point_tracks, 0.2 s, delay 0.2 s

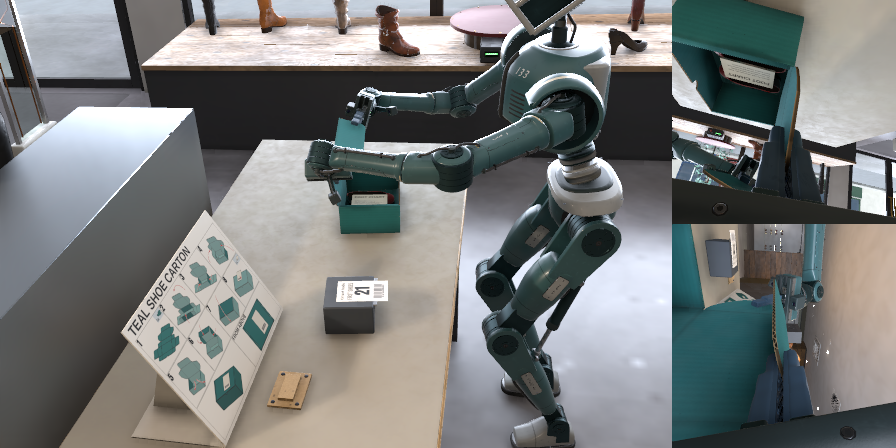R 53 -279 2070, -23 47 -85, 22 -83 -51, 2. L -5 -114 1882, 13 20 97, -99 4 13, 2. Base. Camera 1060, -7 -85 -52
0: (362.4, 109.0, 2.172)
1: (352.8, 127.0, 2.075)
2: (354.7, 119.9, 2.064)
10: (326.3, 165.4, 1.765)
11: (328.7, 178.4, 1.883)
12: (337.3, 178.0, 1.881)
base: (0.000, 0.000, 0.000)

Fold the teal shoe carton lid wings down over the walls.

0: (362.5, 109.1, 2.172)
1: (352.1, 133.0, 2.085)
2: (355.3, 115.1, 2.057)
10: (326.0, 165.5, 1.765)
11: (328.9, 178.5, 1.883)
12: (336.7, 178.2, 1.881)
